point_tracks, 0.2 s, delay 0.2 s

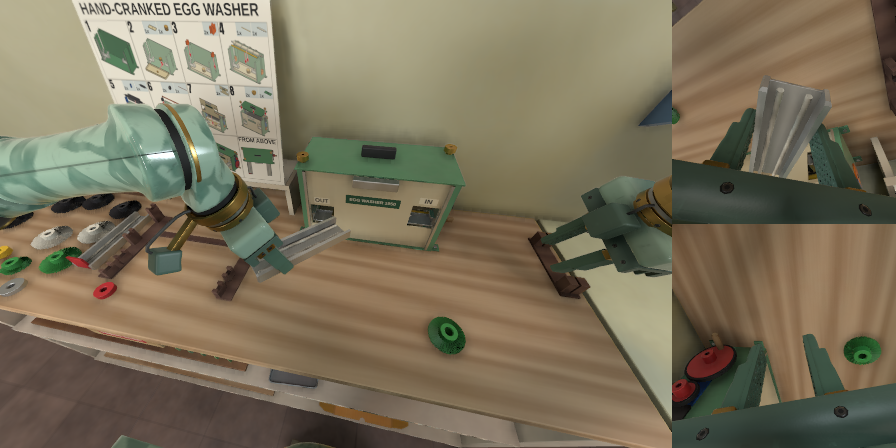R 354 46 357, -11 46 88, -11 88 -47, 37. L -99 49 369, 25 55 80, -61 -55 56, 52. Base. Head 11 45. Camera 455, 0 -71 -71
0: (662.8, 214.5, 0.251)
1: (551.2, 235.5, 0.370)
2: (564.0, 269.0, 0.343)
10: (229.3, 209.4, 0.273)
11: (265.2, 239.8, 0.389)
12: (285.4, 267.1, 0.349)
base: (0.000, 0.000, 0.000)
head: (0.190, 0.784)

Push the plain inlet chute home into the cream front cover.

0: (668.4, 215.1, 0.246)
1: (554.9, 236.9, 0.365)
2: (568.6, 271.1, 0.338)
10: (313.6, 231.9, 0.270)
11: (319.2, 256.1, 0.385)
12: (349.0, 274.5, 0.358)
